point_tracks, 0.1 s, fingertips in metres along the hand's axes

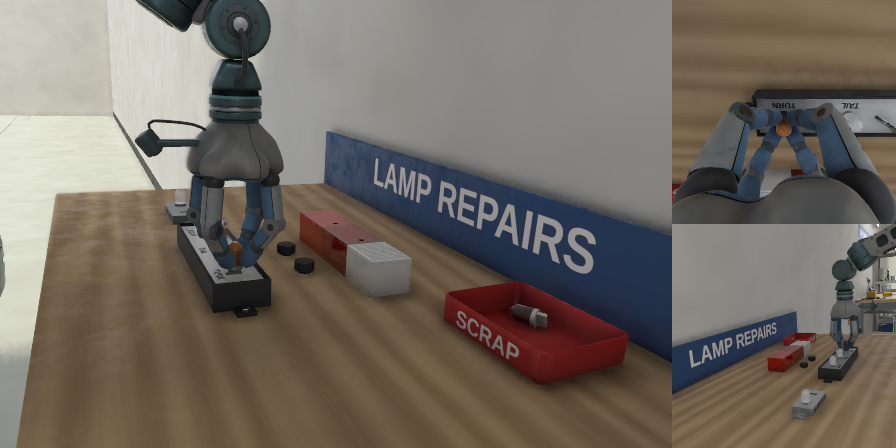R -123 34 690, -5 96 27, 36 -24 90, 13, tips 0 -17 156, 17 0 157, 0 15 158, -16 0 157. Base. Camera 1130, 5 -96 -27
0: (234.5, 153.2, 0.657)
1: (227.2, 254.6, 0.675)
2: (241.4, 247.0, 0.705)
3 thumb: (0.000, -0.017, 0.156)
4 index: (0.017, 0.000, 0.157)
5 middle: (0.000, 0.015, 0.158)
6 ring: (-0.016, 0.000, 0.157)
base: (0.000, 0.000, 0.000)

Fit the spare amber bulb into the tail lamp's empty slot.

0: (235.0, 154.8, 0.658)
1: (230.7, 254.5, 0.681)
2: (239.2, 249.9, 0.699)
3 thumb: (0.000, -0.003, 0.149)
4 index: (-0.008, 0.001, 0.142)
5 middle: (0.002, -0.011, 0.141)
6 ring: (0.009, 0.001, 0.142)
